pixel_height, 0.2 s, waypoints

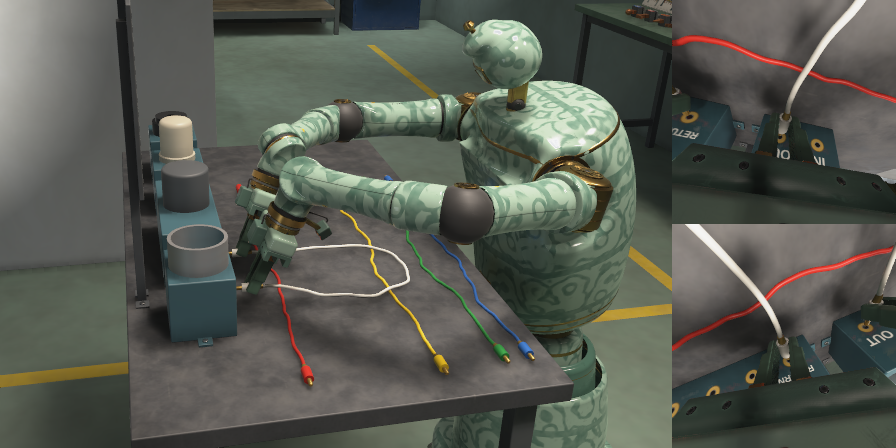R -158 707 1423, -34 89 -31, 23 -24 -94, 14. L -125 708 1289, -41 91 -6, 23 4 -97, 14. Base. Camera 754, 1 41 91, 100 -3 0

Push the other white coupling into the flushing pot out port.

R239248047500500500487 L250282047500500500486 B500500500
